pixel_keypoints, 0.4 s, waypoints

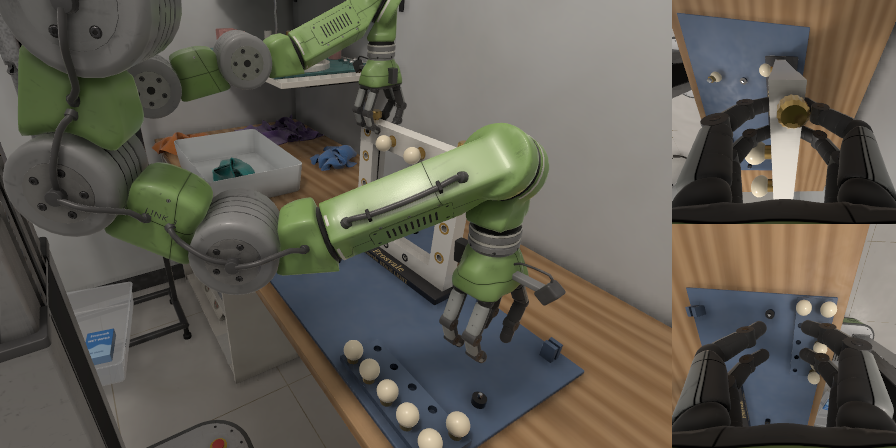R 203 155 579, 8 87 48, -81 34 -48, 38, tips 19 -27 146, 18 27 146, -18 27 146, -18 -27 146. L 100 -228 973, 2 86 52, 83 -31 47, 26, tips 19 23 144, 18 -20 143, -18 -19 143, -18 23 144. Base. Camera 1391, 2 -87 -50

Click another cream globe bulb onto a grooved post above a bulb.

R687586435680682447649709443t500501500i500500500m500500500r500500500 L544284510546361505536365512t500461477i500547467m500547467r500449465 B500500500
